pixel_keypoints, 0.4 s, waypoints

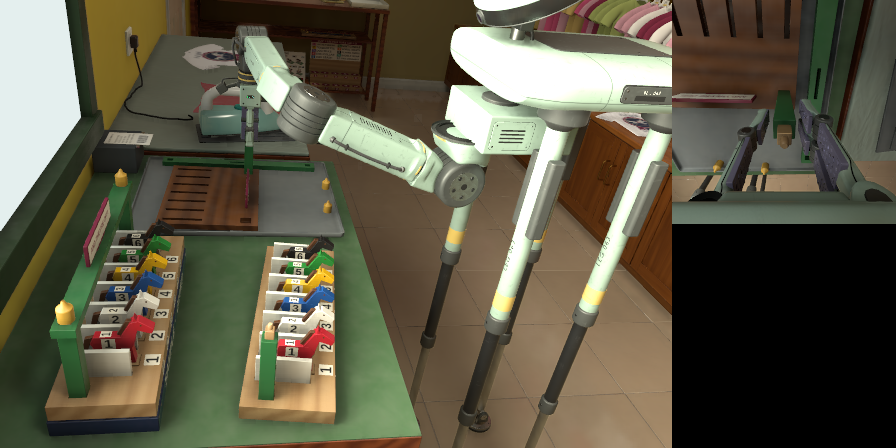R -227 -230 1458, -10 86 51, -12 -52 85, 38. Base. Camera 1524, 10 -86 -50

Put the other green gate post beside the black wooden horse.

R414303500413372508413366493 B500500500
